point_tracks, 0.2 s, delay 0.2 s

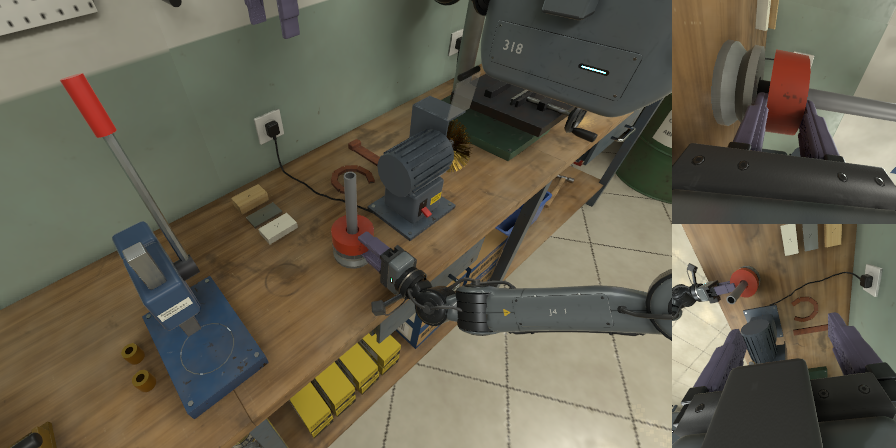R -106 -340 592, 6 68 73, -63 -54 56, 94. L 68 48 811, -63 -54 56, -6 -68 -73, 36. Camera 695, -6 -68 -73
0: (255.9, -71.8, 0.505)
1: (291.0, 28.3, 0.560)
2: (255.0, 13.5, 0.624)
10: (403.3, 276.4, 0.744)
11: (364.8, 235.9, 0.790)
12: (364.7, 251.4, 0.831)

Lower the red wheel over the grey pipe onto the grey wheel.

0: (255.7, -71.9, 0.505)
1: (290.9, 28.2, 0.560)
2: (254.9, 13.5, 0.624)
10: (403.3, 276.4, 0.744)
11: (364.8, 233.6, 0.785)
12: (364.8, 253.4, 0.837)
